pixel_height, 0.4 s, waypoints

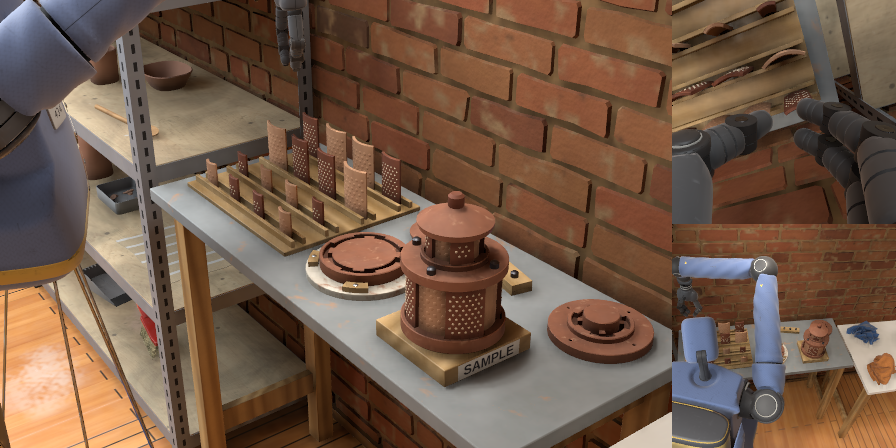R -106 573 1922, 0 100 0, -20 0 98, 20, tips 0 -22 177, 15 21 178, -15 21 178. Base. Camera 826, -1 45 89, 100 3 0

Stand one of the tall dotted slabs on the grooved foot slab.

R296066231501452501499t500500500i500500499m500500499 B500500500
